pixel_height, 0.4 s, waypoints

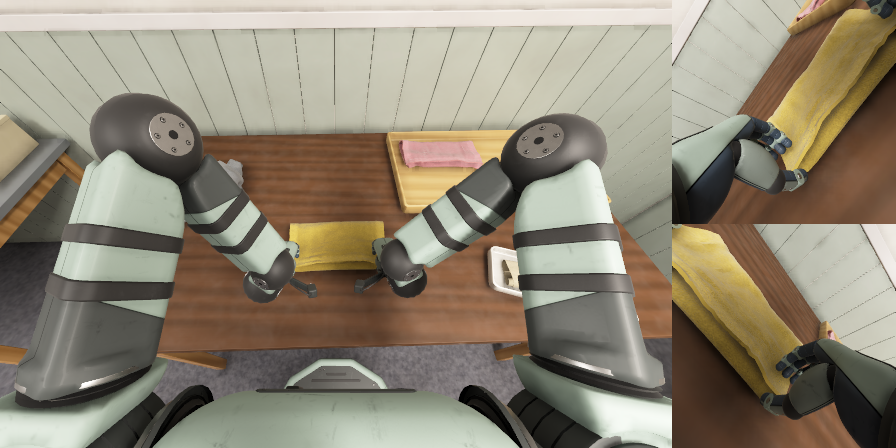R 110 591 294, 0 99 13, -7 -13 99, 33, tips 13 17 104, 18 62 105, 4 62 105, -11 62 102. L -110 589 284, 1 99 13, -7 13 -99, 32, tips 13 -17 104, 17 -61 105, 4 -62 105, -11 -62 102. Base. Head 0 55. Camera 622, 0 82 57, 100 0 0

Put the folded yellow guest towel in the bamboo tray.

R378266037485500500500t500500500i500500500r500499500 L292269039485500500500t500500500i500500500m500499500r500500500
